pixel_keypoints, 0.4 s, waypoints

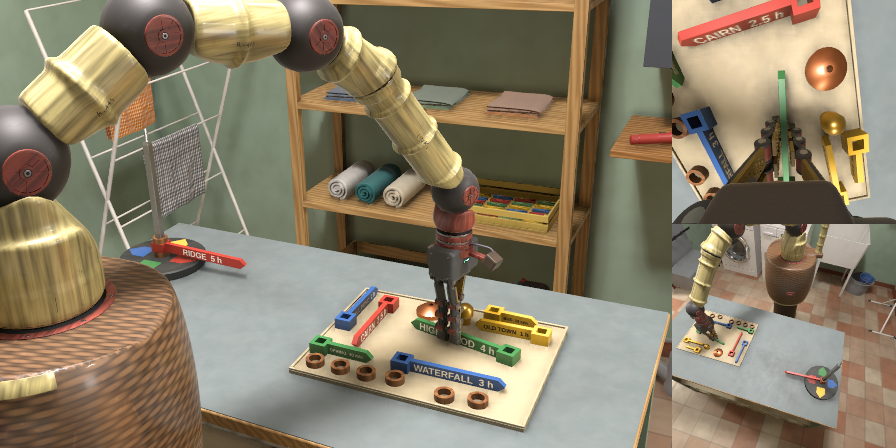R 214 196 1480, 4 92 39, 63 -32 70, 9. Base. Camera 1619, -4 -92 -39

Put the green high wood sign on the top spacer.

R608527489605619491610613487 B500500500
